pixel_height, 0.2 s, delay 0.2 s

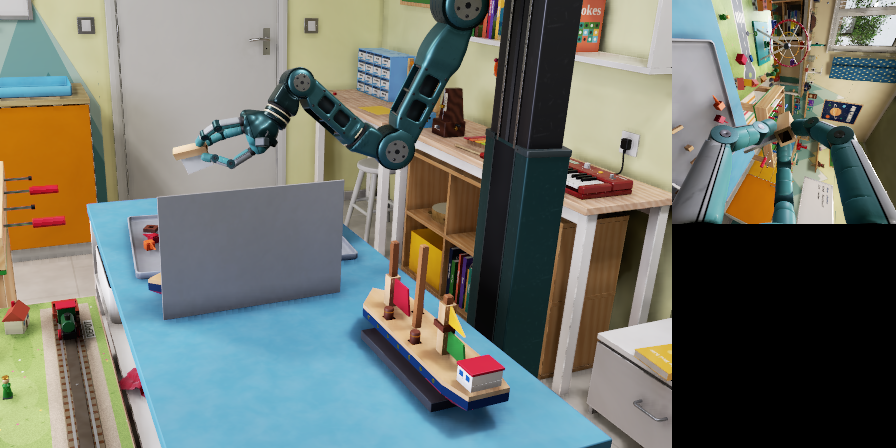R -268 373 1503, -94 31 -16, -35 -85 39, 19, tips 0 -19 152, 16 9 152, -14 8 152. Base. Camera 624, 1 34 94, 100 -3 0

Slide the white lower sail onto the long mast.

R227144283536445524485t500509496i494493496m506494496 B500500500
